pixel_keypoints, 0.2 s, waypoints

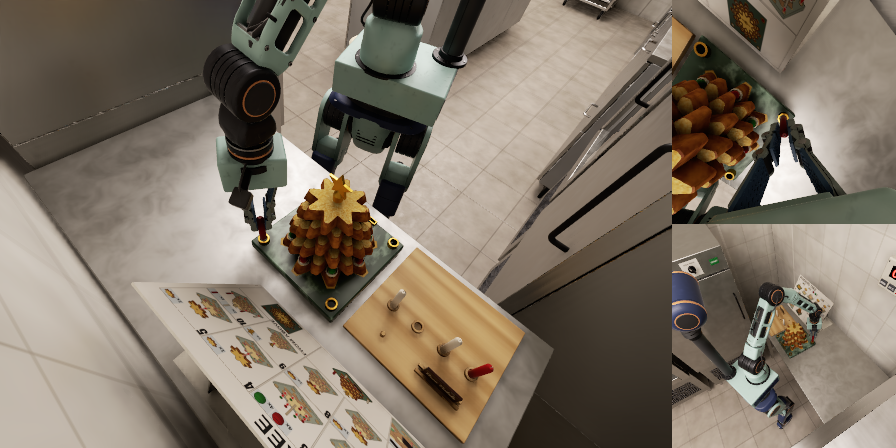R -143 -8 598, -12 55 83, -96 13 -23, 13. Base. Camera 608, 11 -55 -82

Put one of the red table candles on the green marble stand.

R419432506432493504417496506 B500500500
